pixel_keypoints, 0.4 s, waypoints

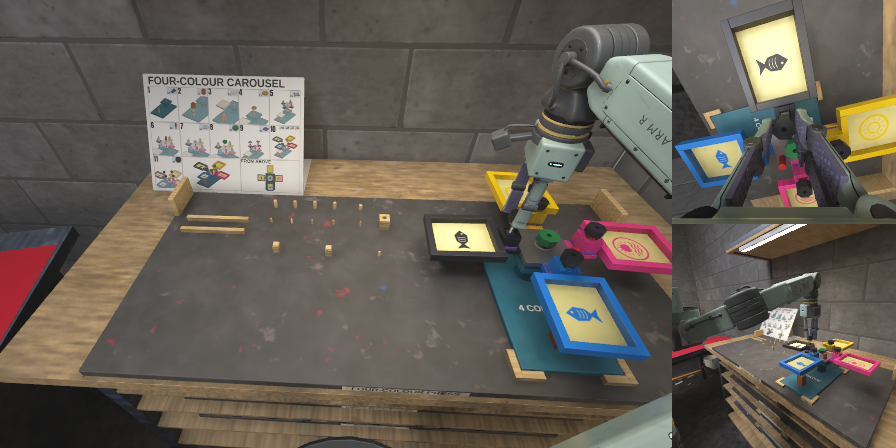R 316 -20 558, 1 74 68, 33 -64 69, 27. Base. Camera 553, 0 -73 -68

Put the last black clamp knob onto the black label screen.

R712389507682487522681476490 B500500500
